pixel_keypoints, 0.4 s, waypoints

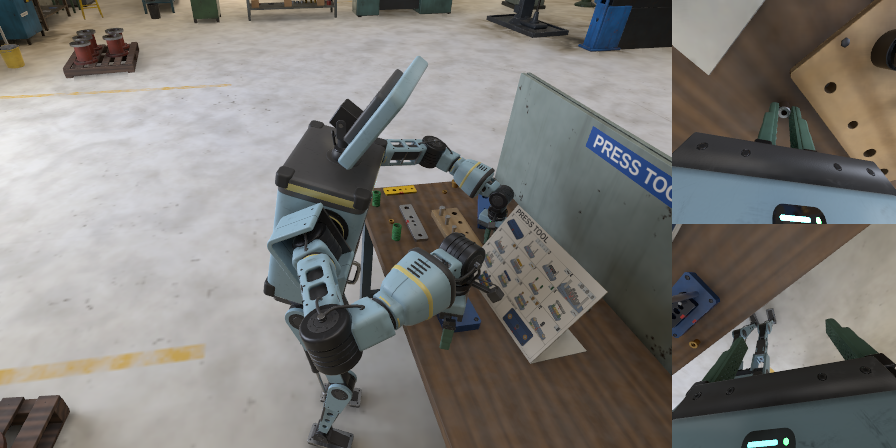R 252 227 984, 1 80 60, -23 59 -78, 110. L 600 69 1677, 0 80 60, -74 -40 54, 16. Base. Camera 1087, 0 -80 -60

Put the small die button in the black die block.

R616590500609615500607679499 L660479490650515488655519493 B500500500
